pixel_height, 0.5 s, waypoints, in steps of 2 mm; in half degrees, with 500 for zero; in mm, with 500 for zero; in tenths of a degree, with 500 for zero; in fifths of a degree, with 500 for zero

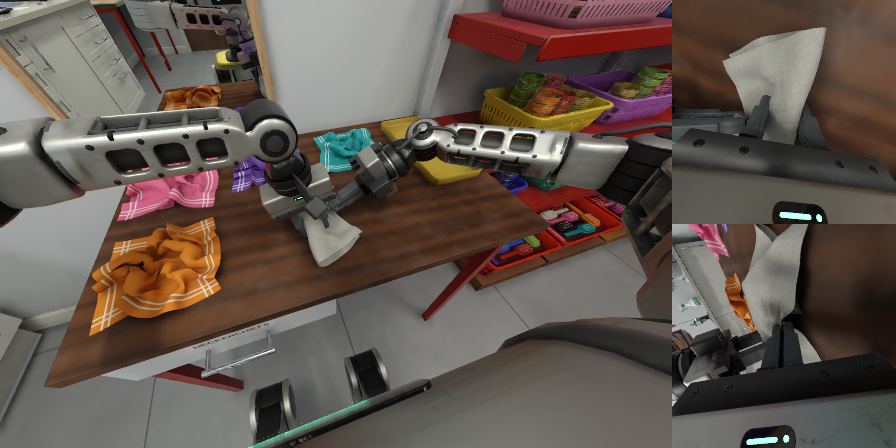R 0 336 335, -80 54 -27, 51 84 17, 3. L -44 346 285, 20 98 7, -93 21 -31, 36. Base. Head -17 50. Camera 1100, 0 77 64, 100 0 0

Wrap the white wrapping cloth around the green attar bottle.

R335204382500500500499 L313225376500500500515 B500500500
